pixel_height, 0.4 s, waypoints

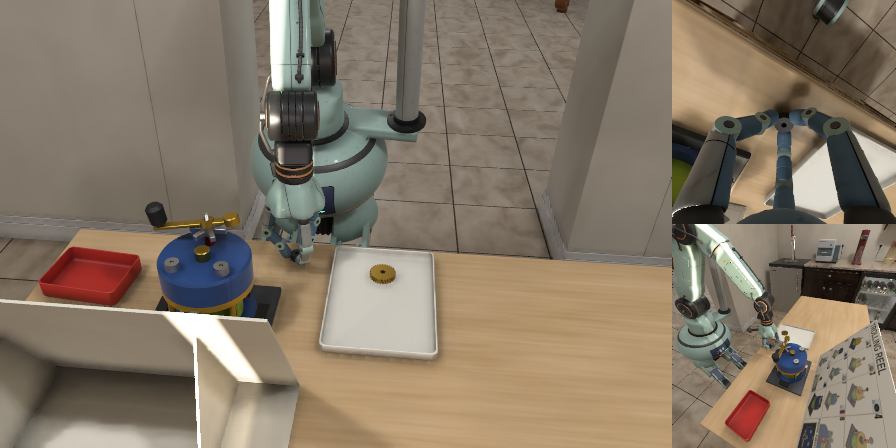R -64 639 844, -1 100 0, 99 1 -12, 17, tips 0 -16 146, 14 8 147, -15 9 146. Base. Camera 661, 0 57 82, 100 0 0

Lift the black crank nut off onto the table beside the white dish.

R296254014500514500486t500508496i489495494m512493494
